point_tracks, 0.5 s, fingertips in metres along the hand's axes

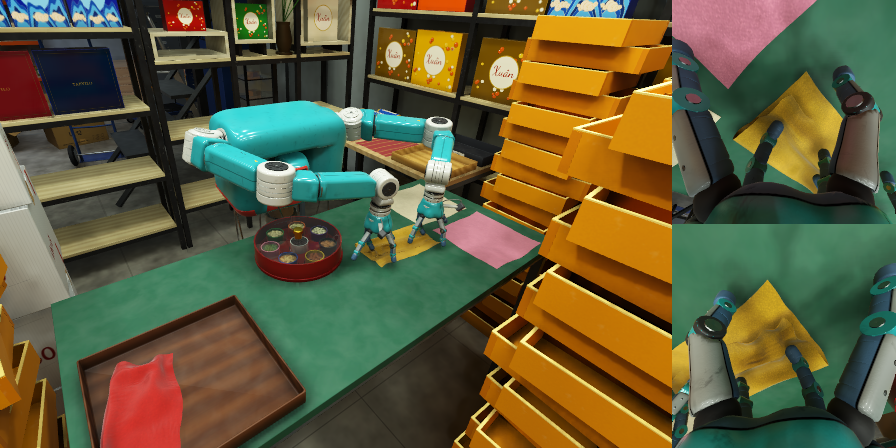R 119 74 1082, -4 85 52, -70 -39 60, 68, tips 0 -70 123, 96 0 108, 0 11 123, -83 0 119. L 294 30 1169, -3 85 53, 61 44 -66, 67, tips 0 70 123, 97 0 108, 0 -10 123, -75 0 122. Base. Camera 648, 4 -85 -52
0: (378.5, 212.9, 1.020)
1: (385.8, 253.9, 1.056)
2: (363.7, 241.3, 1.108)
3 thumb: (0.000, -0.070, 0.123)
4 index: (0.096, 0.000, 0.108)
5 middle: (0.000, 0.011, 0.123)
6 ring: (-0.083, 0.000, 0.119)
10: (431.5, 199.6, 1.106)
11: (435.6, 238.2, 1.140)
12: (414.9, 226.2, 1.198)
13 thumb: (0.000, 0.070, 0.123)
14 index: (0.097, 0.000, 0.108)
15 middle: (0.000, -0.010, 0.123)
16 ring: (-0.075, 0.000, 0.122)
base: (0.000, 0.000, 0.000)

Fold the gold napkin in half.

0: (371.7, 209.4, 1.040)
1: (380.4, 250.2, 1.070)
2: (359.1, 238.9, 1.125)
6 ring: (-0.084, 0.000, 0.118)
10: (424.9, 196.1, 1.124)
11: (430.2, 234.5, 1.154)
12: (410.0, 223.6, 1.214)
14 index: (0.097, 0.000, 0.107)
